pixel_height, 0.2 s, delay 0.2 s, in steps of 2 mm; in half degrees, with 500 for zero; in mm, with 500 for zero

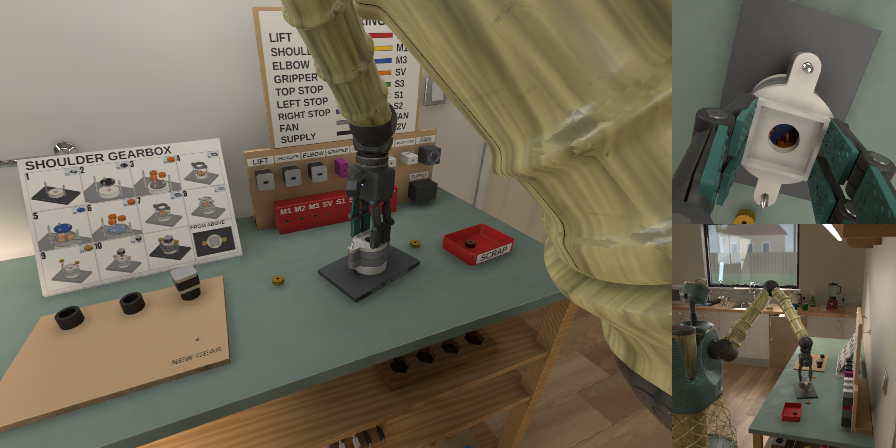R 62 343 604, -1 100 0, -62 0 78, 48. Camera 1263, -2 47 88, 100 3 0

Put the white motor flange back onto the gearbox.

R369231460500500500514
